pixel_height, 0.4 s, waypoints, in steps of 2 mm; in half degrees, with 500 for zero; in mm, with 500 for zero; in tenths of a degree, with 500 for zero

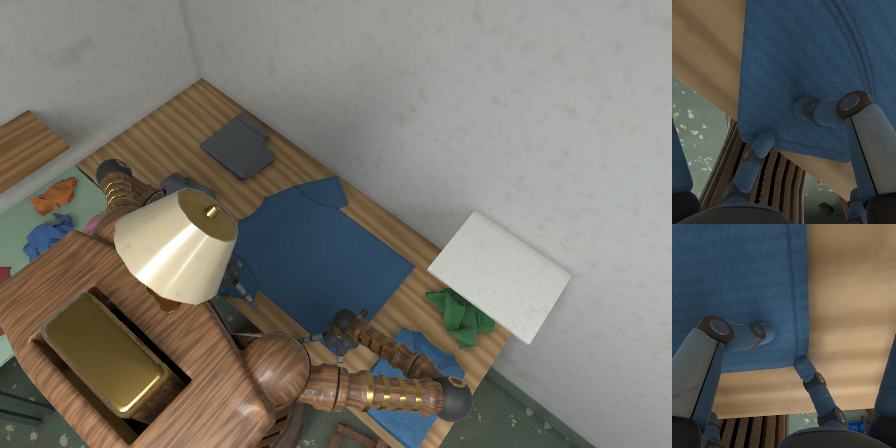R 111 1701 447, 0 100 0, -3 0 -100, 39, tips 0 -29 179, 146 0 157, 0 30 178, -146 0 157. L -324 1701 677, 0 100 0, 64 0 77, 39, tips 0 29 178, 146 0 158, 0 -30 178, -146 0 157. Base. Camera 2520, 5 87 49, 100 -6 0

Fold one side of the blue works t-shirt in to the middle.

R339342408500500500488t500507500i499500500m500494501r500500500 L229282408500500500489t500493500i500500500m500506500r500500500 B500500500
